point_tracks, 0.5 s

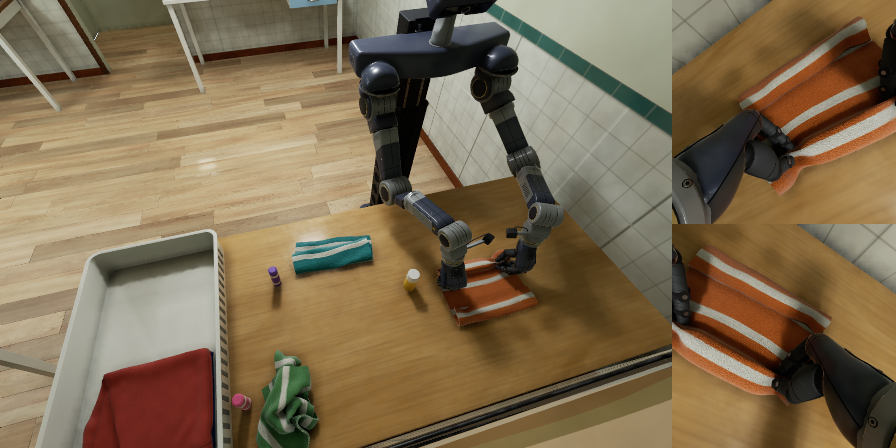R 383 175 999, 9 18 98, 22 95 -20, 5, tips 18 34 124, 21 52 126, 4 55 125, -13 49 122, -28 49 109. L 561 138 1023, -25 26 93, -23 -95 21, 4, tips 14 -33 124, 23 -54 127, 7 -52 126, -13 -48 122, -27 -49 109. Base. Camera 1733, -1 -59 -80
0: (461.4, 274.8, 0.881)
1: (448.5, 271.6, 1.001)
2: (450.7, 279.0, 0.996)
3: (0.018, 0.034, 0.124)
4: (0.021, 0.052, 0.126)
5: (0.004, 0.055, 0.125)
6: (-0.013, 0.049, 0.122)
7: (-0.028, 0.049, 0.109)
10: (528.9, 258.1, 0.911)
11: (497.7, 259.9, 1.025)
12: (500.1, 266.9, 1.020)
13: (0.014, -0.033, 0.124)
14: (0.023, -0.054, 0.127)
15: (0.007, -0.052, 0.126)
16: (-0.013, -0.048, 0.122)
17: (-0.027, -0.049, 0.109)
base: (0.000, 0.000, 0.000)

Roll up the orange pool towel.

0: (461.1, 266.5, 0.874)
1: (449.5, 270.1, 0.991)
2: (451.8, 275.9, 0.984)
3: (0.019, 0.067, 0.110)
4: (0.019, 0.032, 0.117)
5: (0.004, 0.047, 0.121)
6: (-0.013, 0.048, 0.122)
10: (528.5, 249.3, 0.905)
11: (498.6, 257.4, 1.015)
12: (501.2, 263.0, 1.009)
13: (0.018, -0.065, 0.110)
14: (0.019, -0.033, 0.117)
15: (0.005, -0.040, 0.120)
16: (-0.013, -0.047, 0.122)
